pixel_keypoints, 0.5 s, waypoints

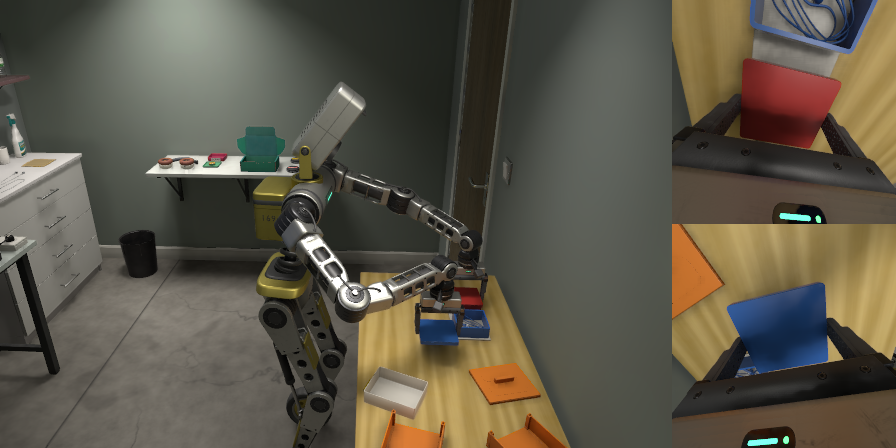R 301 313 1508, 0 91 41, -100 -2 5, 108. L 442 245 1755, 1 91 42, -100 -2 6, 108. Base. Camera 1801, -1 -91 -41

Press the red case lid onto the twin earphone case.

R603604500619657500581655499 L630557499611603499642603499 B500500500
